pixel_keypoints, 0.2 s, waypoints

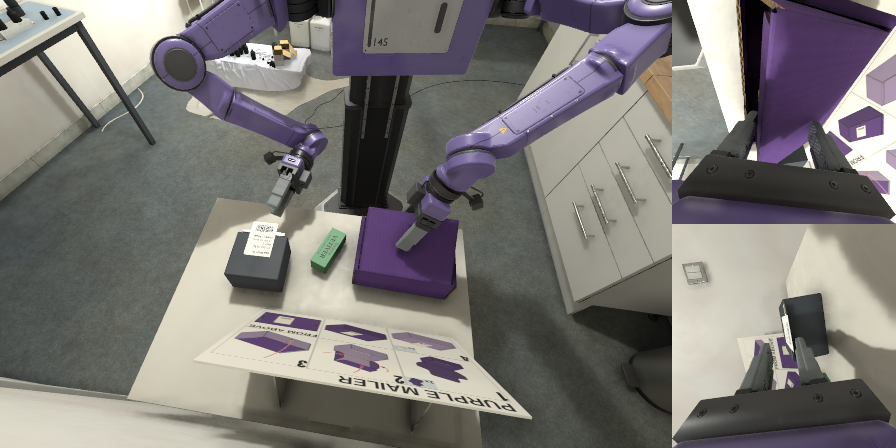R -144 -41 738, -36 85 -38, 1 41 91, 33. L 150 16 680, -42 64 65, -14 66 -74, 71. Base. Camera 693, 2 -54 -84

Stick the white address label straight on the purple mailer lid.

R460415500437465500441480500 L601454502567530508567491499 B500500500
